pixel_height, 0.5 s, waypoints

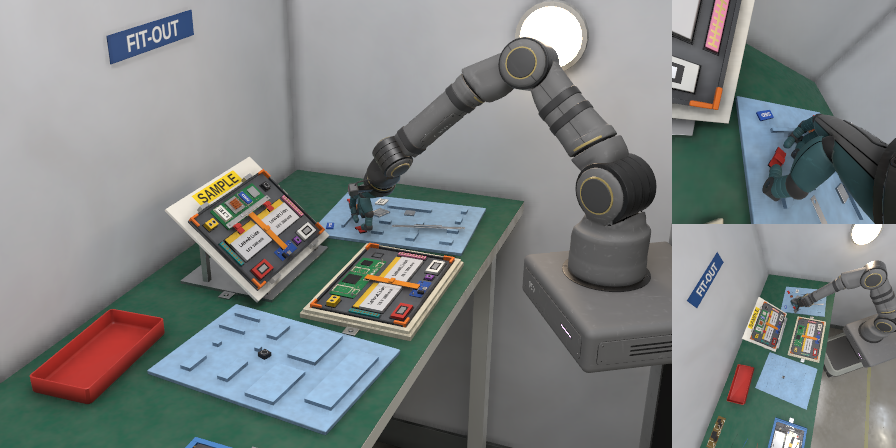R 31 745 1645, -7 100 -3, -36 0 93, 17, tips 14 19 91, 14 60 92, 5 36 62. Base. Camera 764, -1 41 91, 100 3 0

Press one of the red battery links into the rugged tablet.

R359229009501499500491t500506499i500493500m500500499 B500500500
